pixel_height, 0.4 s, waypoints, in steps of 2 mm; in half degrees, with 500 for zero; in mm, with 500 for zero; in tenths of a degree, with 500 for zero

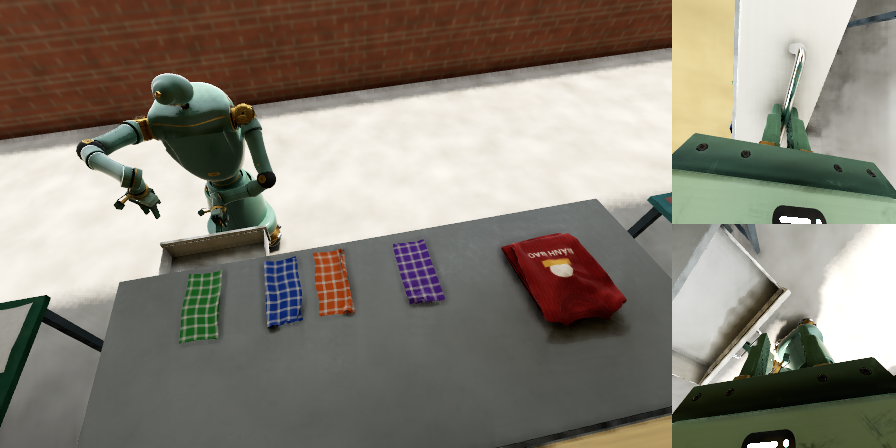R -792 988 863, -14 99 4, -92 -15 36, 41. L -615 1248 933, 15 22 -96, -4 98 21, 10. Base. Camera 1955, -3 78 62, 100 4 0

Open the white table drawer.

R151212484500500500500 L219233354500498499491 B500500500
